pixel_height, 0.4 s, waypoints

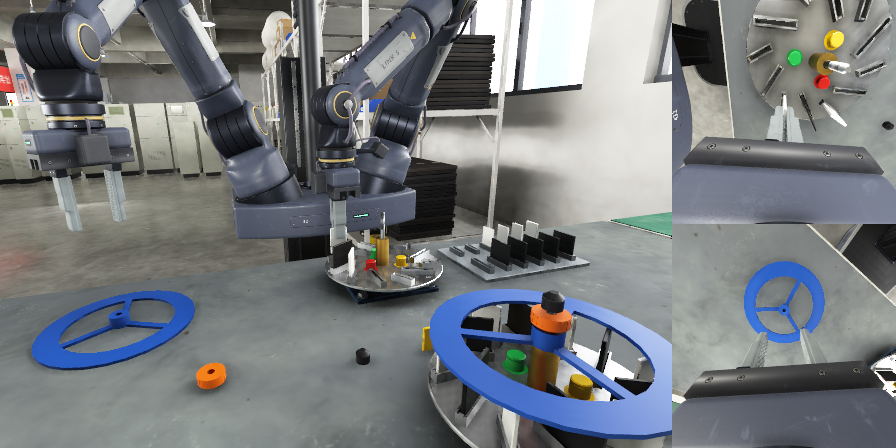R -341 124 499, 0 100 0, 59 0 80, 46. L -1 203 653, 0 100 0, 31 0 -95, 3. Base. Camera 296, -1 28 96, 100 3 0

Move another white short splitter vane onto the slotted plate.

R096216172500499500500 L337234085500498500497 B500500500
